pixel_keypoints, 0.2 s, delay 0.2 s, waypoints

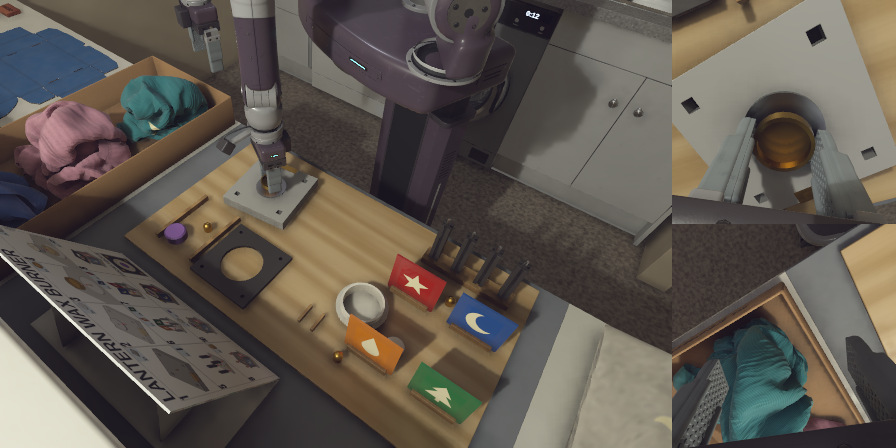R -299 -393 959, -5 63 78, 56 66 -50, 94. L -145 -101 920, -5 63 77, -40 -72 56, 45. Base. Camera 720, 6 -63 -78

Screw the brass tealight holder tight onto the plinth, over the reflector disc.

R361167500362231500382265500 L430367499432414505437450494 B500500500
